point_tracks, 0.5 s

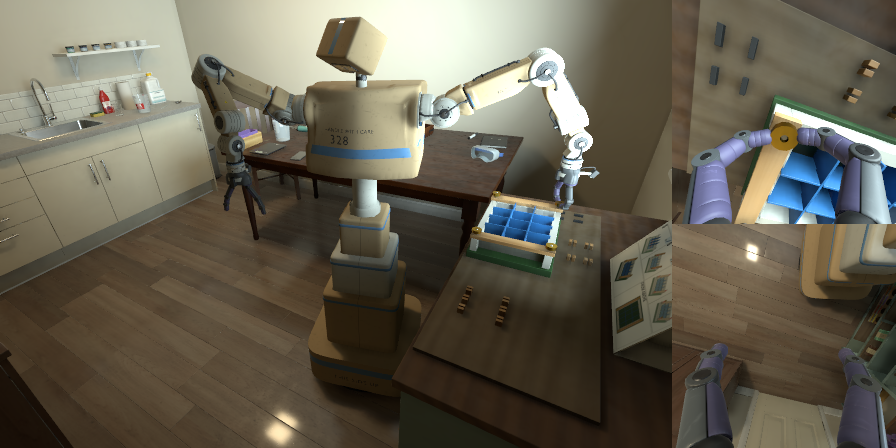R -324 -53 1277, 6 87 50, 96 9 -28, 126, tips 0 -74 146, 0 74 147. L 784 -63 1261, 6 87 50, -16 50 -85, 23, tips 0 20 129, 0 -19 130. Base. Camera 713, -6 -87 -49
0: (237.2, 176.6, 1.217)
1: (225.8, 206.4, 1.297)
2: (262.2, 209.8, 1.256)
3: (0.000, -0.074, 0.146)
4: (0.000, 0.074, 0.147)
10: (567.3, 173.0, 1.202)
11: (560.5, 207.8, 1.243)
12: (556.1, 202.3, 1.279)
13: (0.000, 0.020, 0.129)
14: (0.000, -0.019, 0.130)
base: (0.000, 0.000, 0.000)

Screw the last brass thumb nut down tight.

0: (237.1, 176.6, 1.217)
1: (225.8, 206.4, 1.297)
2: (262.2, 209.8, 1.256)
10: (567.3, 173.0, 1.201)
11: (555.0, 205.6, 1.258)
12: (561.9, 204.4, 1.263)
13: (0.000, 0.009, 0.124)
14: (0.000, 0.000, 0.120)
